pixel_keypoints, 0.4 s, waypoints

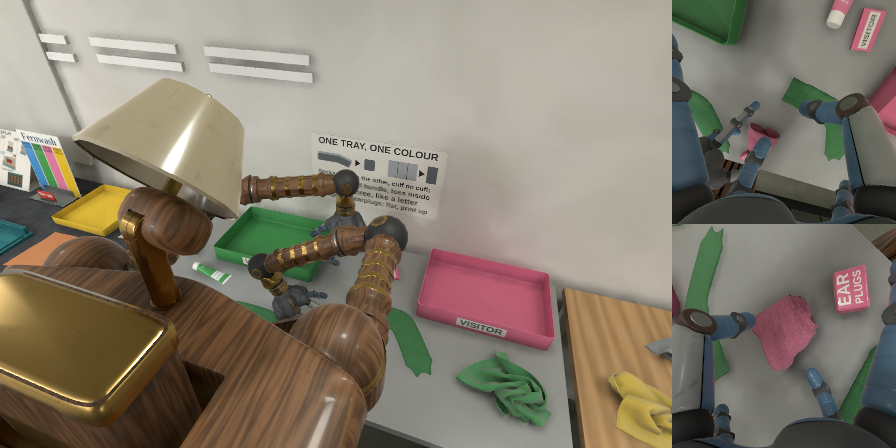R -72 346 1283, 55 77 32, -79 35 51, 105, tips 0 -63 179, 145 0 158, 0 61 179, -145 0 158. L 31 106 1332, 0 80 59, 65 -46 61, 62, tips 0 41 179, 146 0 158, 0 -41 179, -145 0 158. Base. Camera 1908, -1 -80 -60

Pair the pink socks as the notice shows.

R461607477496646486461651487t500499500i500500500m500504499r499500499 L508503500516535502499555498t500500500i500500500m500500500r499500499 B500500500
